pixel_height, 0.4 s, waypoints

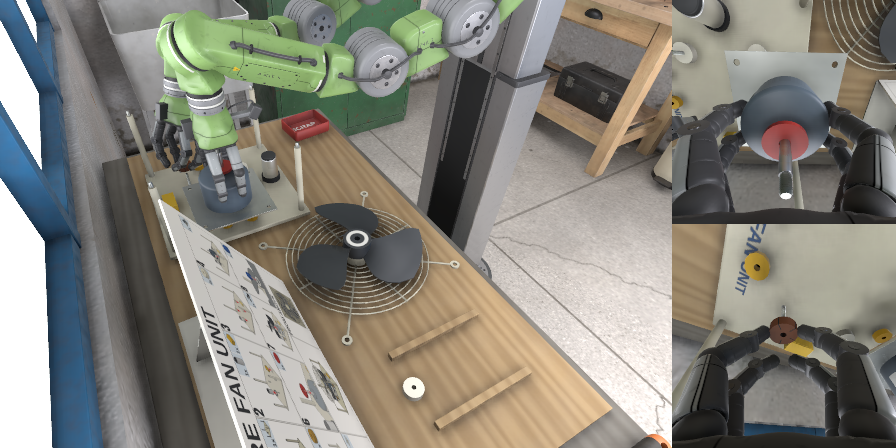R -344 541 754, -18 94 -28, 85 0 -53, 27, tips 18 -22 146, 18 22 146, -18 13 143, -18 -13 143. L -211 492 637, 0 100 0, 46 0 -89, 78, tips 19 48 147, 18 -46 147, -18 -46 147, -18 49 147. Base. Camera 630, 0 69 72, 100 -1 0

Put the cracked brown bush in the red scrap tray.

R178160091500501500485t500503500i500498500m500500500r500500500 L223175143500500500485t499473496i503545488m503545489r503452488 B500500500
